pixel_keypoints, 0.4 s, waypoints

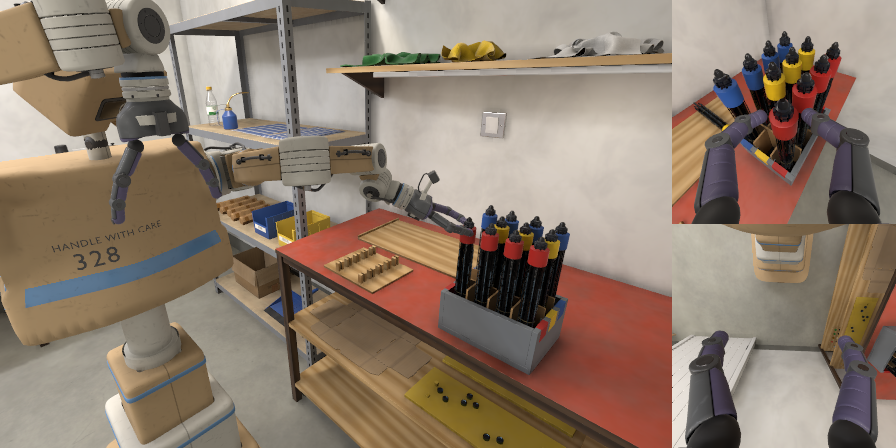R -253 -35 568, 4 92 39, 73 -29 62, 126, tips 0 -74 146, 0 74 147. L 306 6 878, 90 44 -3, -21 39 -90, 40, tips 0 29 146, 0 -28 146. Base. Camera 1447, -4 -92 -39

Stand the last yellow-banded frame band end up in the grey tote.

R317344500 L560439503605482510601468518t500500500i500500500
